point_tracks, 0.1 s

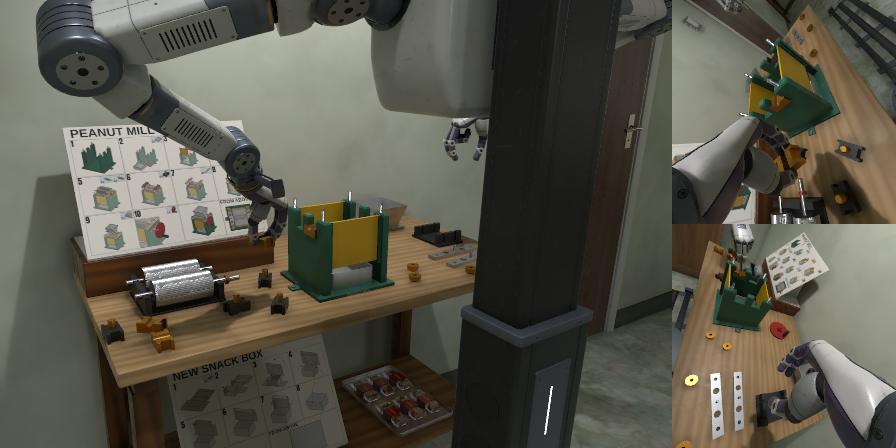R 332 -176 1398, -2 96 28, -100 -3 4, 39, tips 15 20 124, 23 73 125, 6 73 125, -10 41 66, -22 39 59. L -150 28 1114, -26 86 44, -64 19 -74, 24, tips 15 -26 124, 24 -65 125, 7 -65 125, -10 -43 56, -22 -42 51. Base. Camera 1261, 1 -96 -28
0: (468.6, 106.7, 1.364)
1: (476.0, 154.7, 1.397)
2: (453.0, 154.1, 1.399)
3: (0.015, 0.020, 0.124)
4: (0.023, 0.073, 0.125)
5: (0.006, 0.073, 0.125)
6: (-0.010, 0.041, 0.066)
7: (-0.022, 0.039, 0.059)
10: (273.7, 184.2, 1.060)
11: (253.6, 238.8, 1.097)
12: (269.5, 234.3, 1.130)
13: (0.015, -0.026, 0.124)
14: (0.024, -0.065, 0.125)
15: (0.007, -0.065, 0.125)
16: (-0.010, -0.043, 0.056)
17: (-0.022, -0.042, 0.051)
base: (0.000, 0.000, 0.000)

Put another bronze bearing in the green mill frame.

0: (468.7, 106.8, 1.365)
1: (476.1, 154.8, 1.397)
2: (453.1, 154.2, 1.399)
10: (285.5, 169.1, 1.086)
11: (269.2, 221.8, 1.132)
12: (280.0, 219.4, 1.152)
13: (0.017, -0.051, 0.116)
14: (0.022, -0.054, 0.121)
15: (0.006, -0.053, 0.120)
17: (-0.021, -0.041, 0.051)
